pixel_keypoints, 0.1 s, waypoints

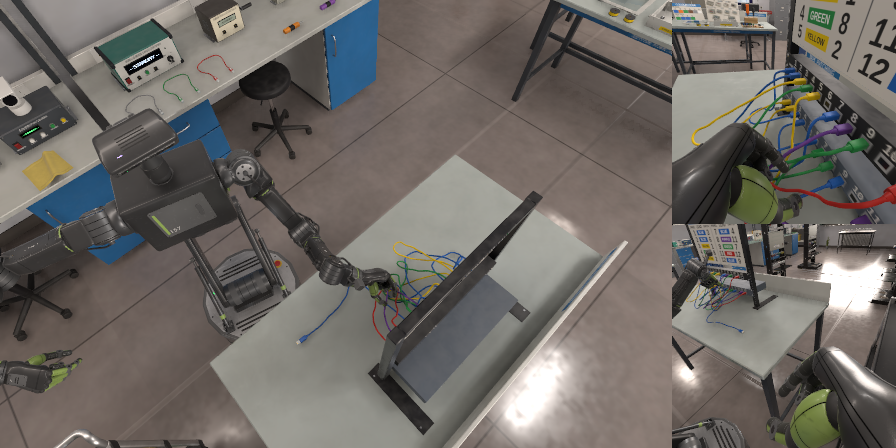R -723 366 1030, 38 -10 92, 85 43 -30, 14, tips 15 26 124, 15 68 126, 7 43 74, -10 41 65, -22 39 60. L 167 232 1180, 47 79 39, -76 59 -28, 15, tips 15 -26 124, 15 -68 125, 7 -44 74, -10 -40 66, -21 -39 59. Base. Camera 1322, -6 -49 -87

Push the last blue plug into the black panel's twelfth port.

R187728500232691501242703499t500500500i500500500m500500499l500500500 L533561487542612486553600487t500500500i500500500m500500500r500500499l501501499 B500500500
